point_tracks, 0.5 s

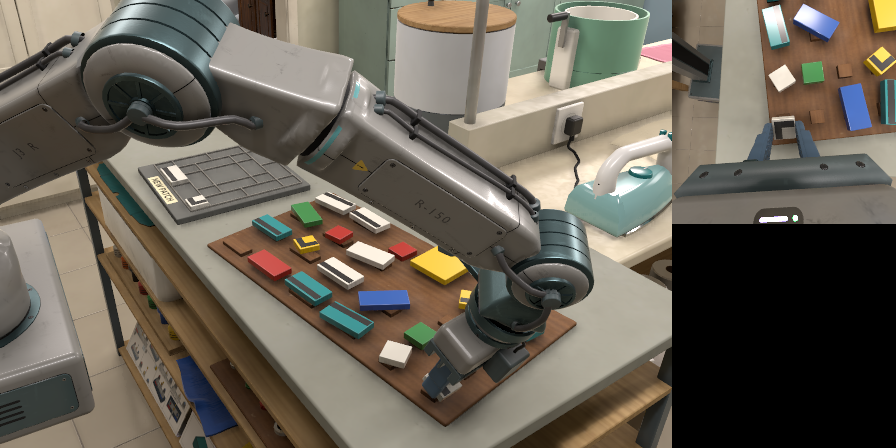R 124 171 727, -27 63 73, 78 -31 55, 31. Base. Camera 561, 0 -86 -51
0: (493.2, 320.3, 0.640)
1: (429.7, 386.2, 0.713)
2: (461.0, 366.0, 0.741)
base: (0.000, 0.000, 0.000)

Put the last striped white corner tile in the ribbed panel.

0: (436.1, 248.1, 0.708)
1: (394.9, 307.2, 0.794)
2: (408.8, 303.8, 0.803)
